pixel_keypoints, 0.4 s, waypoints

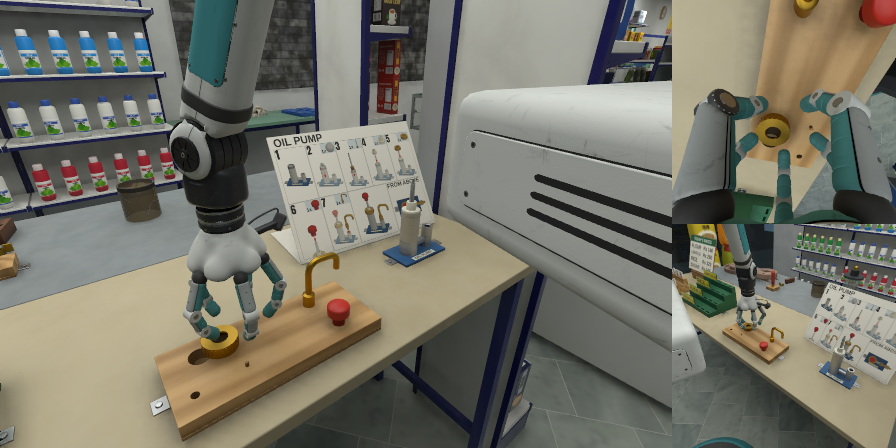R -147 136 526, 2 91 42, -5 42 -90, 70, tips 0 -43 146, 41 -13 146, 25 35 147, -25 35 147, -41 -13 146. Camera 420, -1 -91 -42

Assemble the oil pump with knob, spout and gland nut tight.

R369554502392630498372688505t500501500i500500500m500500500r500499500l500500500
